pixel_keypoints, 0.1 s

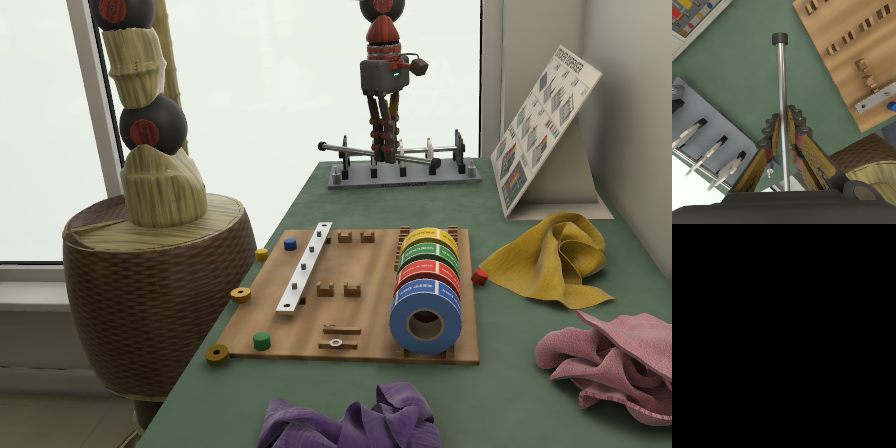R 102 -141 1248, 7 93 36, -67 31 -68, 11. Camera 450, -7 -93 -36

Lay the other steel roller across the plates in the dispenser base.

R557286539562373536557377540
